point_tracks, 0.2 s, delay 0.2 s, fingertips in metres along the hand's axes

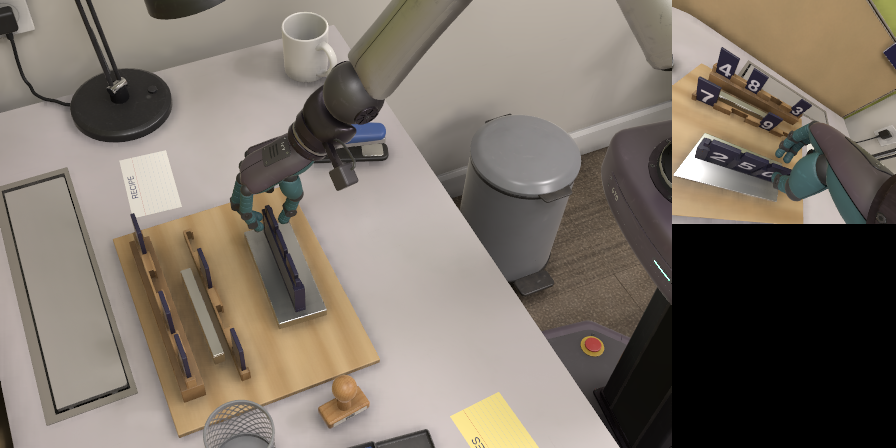R -91 -9 1180, -2 62 79, -99 11 -11, 20, tips 15 29 124, 24 65 126, 6 65 126, -10 40 66, -22 40 59. Base. Camera 1006, 1 -63 -78
0: (265.3, 158.1, 1.085)
1: (284.0, 215.0, 1.182)
2: (255.0, 218.1, 1.178)
3 thumb: (0.015, 0.029, 0.124)
4 index: (0.024, 0.065, 0.126)
5 middle: (0.006, 0.065, 0.126)
6 ring: (-0.010, 0.040, 0.066)
7 little: (-0.022, 0.040, 0.059)
base: (0.000, 0.000, 0.000)

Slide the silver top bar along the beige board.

0: (257.6, 158.0, 1.043)
1: (287.8, 212.4, 1.145)
2: (236.6, 225.1, 1.130)
3 thumb: (0.015, 0.013, 0.124)
4 index: (0.024, 0.080, 0.126)
5 middle: (0.006, 0.080, 0.126)
7 little: (-0.021, 0.039, 0.060)
